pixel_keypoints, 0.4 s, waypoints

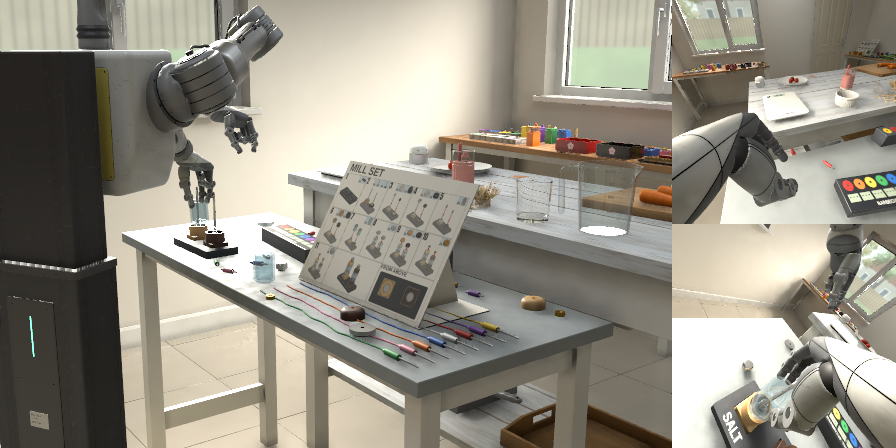R -371 -64 2178, 7 97 24, 46 -25 85, 42, tips 14 21 134, 26 79 135, 7 80 135, -11 47 60. L -258 -219 2335, 30 93 -20, -80 13 -59, 16, tips 15 -28 134, 16 -74 136, 6 -47 80, -11 -43 71. Base. Camera 529, 0 -98 -22

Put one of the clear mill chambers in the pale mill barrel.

R357404501357473504367467498t502523495i498490498m500491497r500500500 L398329500406386501413385499t500500500i500500500m500500500r500500500 B500500500
